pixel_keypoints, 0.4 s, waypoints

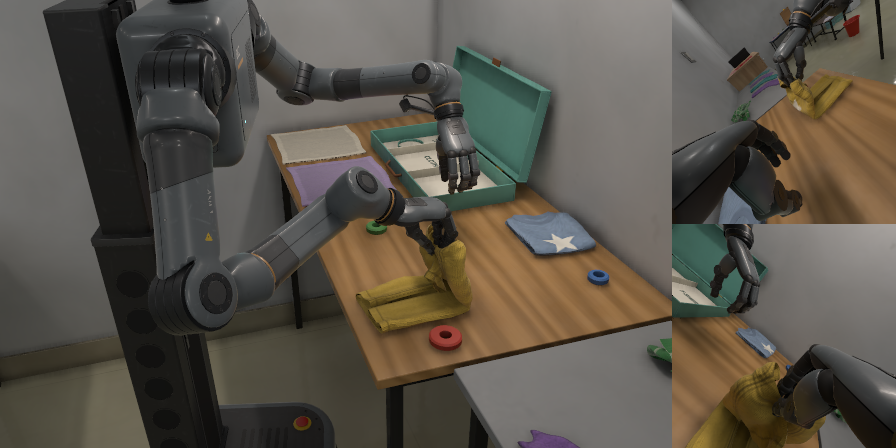R 187 37 1170, 37 76 54, 87 -48 9, 0, tips 16 35 124, 24 52 125, 6 52 127, -13 48 121. L 253 -95 1382, 5 88 48, -23 -46 86, 44, tips 17 -17 123, 26 -77 125, 6 -77 125, -15 -77 121. Base. Camera 725, -5 -87 -48

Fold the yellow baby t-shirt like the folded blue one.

R554473496579544497585538496t507541479i498477488m500485492r500500500 L614358500606425502619444498t500500500i500500500m500500500r500500500 B500500500
